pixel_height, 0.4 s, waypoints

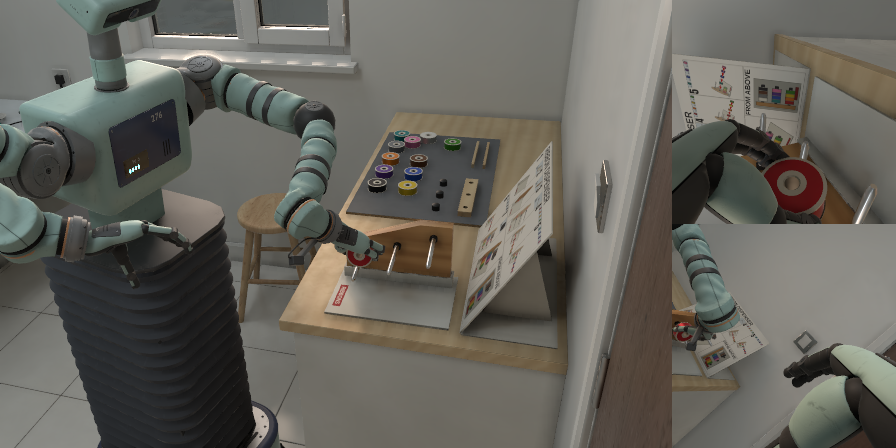R -295 536 812, 48 87 14, 83 -50 23, 81, tips 13 -10 103, 18 89 104, 3 90 105. L 13 722 1105, 10 74 66, -97 -8 23, 50, tips 13 -10 105, 17 -72 105, 4 -73 105. Base. Camera 875, -2 51 86, 100 5 0

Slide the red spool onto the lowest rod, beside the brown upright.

R159263339500500500500t500500500i500500500m500500500 L344269129515505501486t500486498i500508499m500506499 B500500500
